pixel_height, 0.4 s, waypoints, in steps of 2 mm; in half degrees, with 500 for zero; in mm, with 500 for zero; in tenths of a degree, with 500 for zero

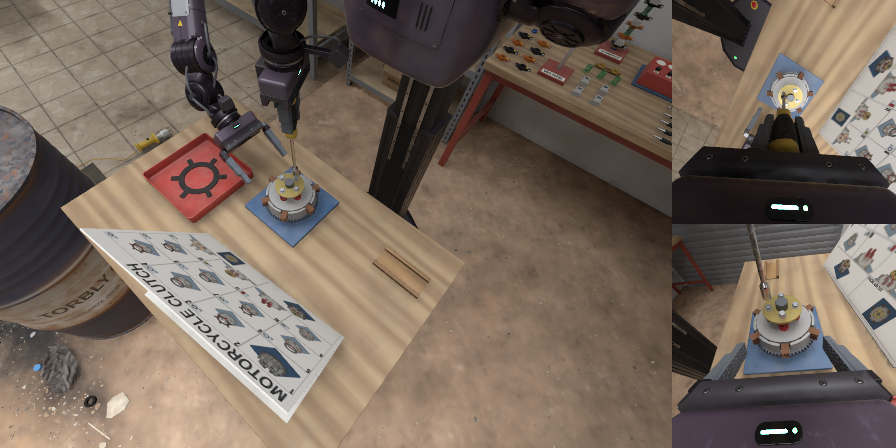R -153 603 488, 64 54 -55, -65 0 -76, 110. L -69 417 447, 0 100 0, -27 0 -96, 29. Base. Camera 1539, 4 88 47, 100 -4 0

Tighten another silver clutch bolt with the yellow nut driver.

R264164468 L289123561500395500471 B500500500
